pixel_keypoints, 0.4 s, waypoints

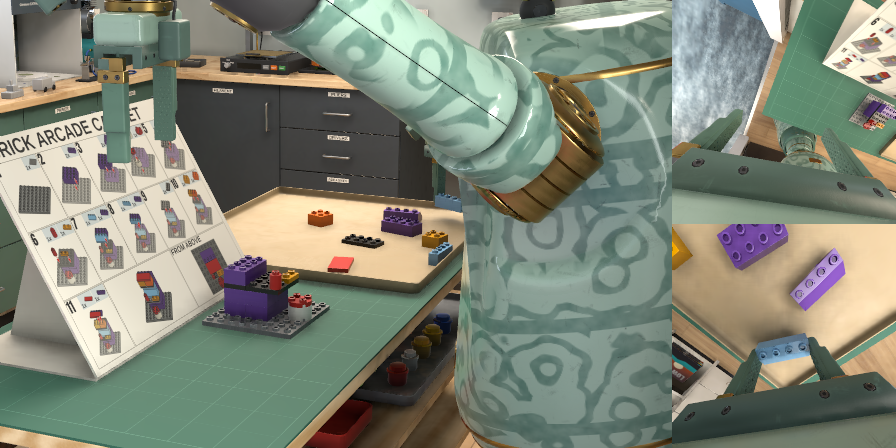R 210 -43 1992, -1 97 26, -64 -20 74, 63. L -185 -82 1077, -1 97 25, 20 -24 95, 110. Base. Camera 499, 1 -97 -25

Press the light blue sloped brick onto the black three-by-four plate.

R618355499631459501602448497 L304183500331355500282389500 B500500500
